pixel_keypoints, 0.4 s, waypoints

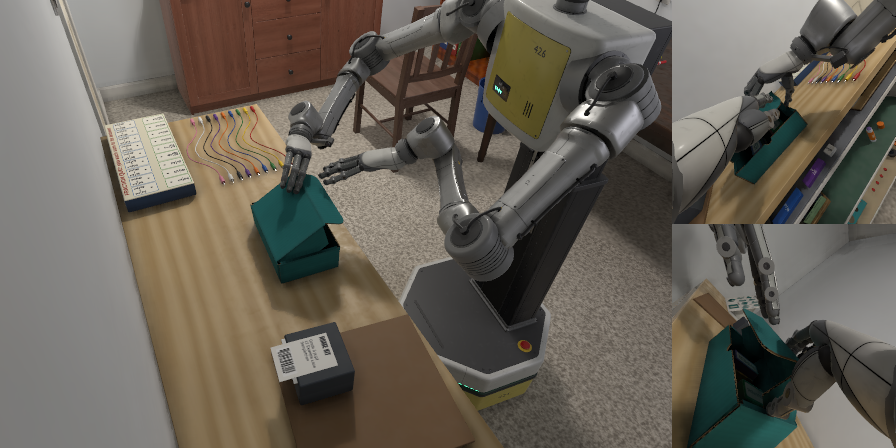R -112 -92 1241, -28 96 -1, 14 4 -99, 86, tips 11 2 134, 25 105 135, 6 104 135, -11 104 131. L 68 -95 1261, -28 70 66, 96 19 20, 39, tips 30 -104 101, 29 -155 104, 5 -165 110, -19 -153 109. Base. Camera 911, 3 -72 -69

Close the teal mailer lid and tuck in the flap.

R469382503455450505457447499t499490499i500497501m500500500r500500500 L531406514529463514505455513t500500500i501500500m500500500r499497496 B500500500
